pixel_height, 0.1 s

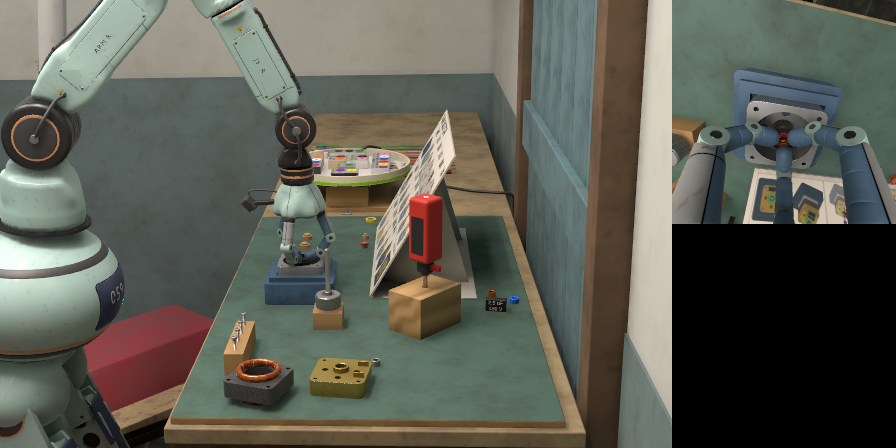R -79 619 1788, 1 100 1, 40 -1 92, 12, tips 0 -15 132, 12 7 133, -12 7 133. Base. Camera 693, -1 29 96, 100 2 0

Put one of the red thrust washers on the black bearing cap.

R300257080500500500510t500494500i505503500m495503500 B500500500
